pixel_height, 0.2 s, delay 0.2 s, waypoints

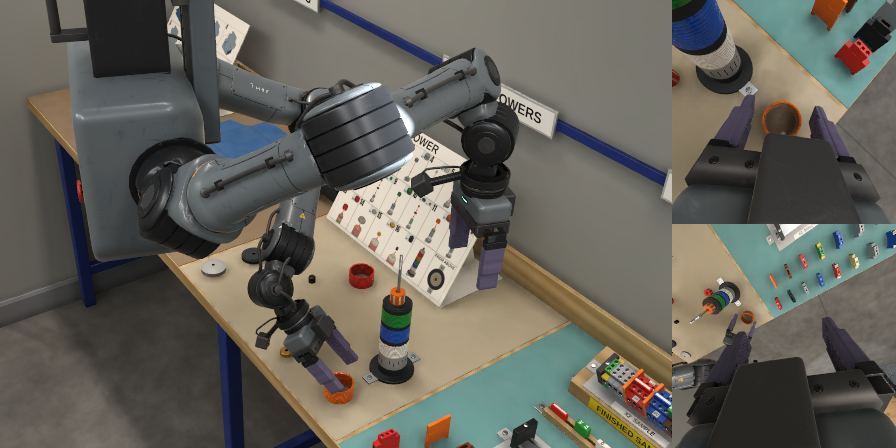R 221 732 1017, 0 100 0, 27 0 -96, 94. L 42 1102 1168, 64 73 -23, -34 1 -94, 72. Base. Camera 1160, 2 55 83, 100 -3 0

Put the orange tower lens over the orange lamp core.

R472259428 L340373052500500500500 B500500499
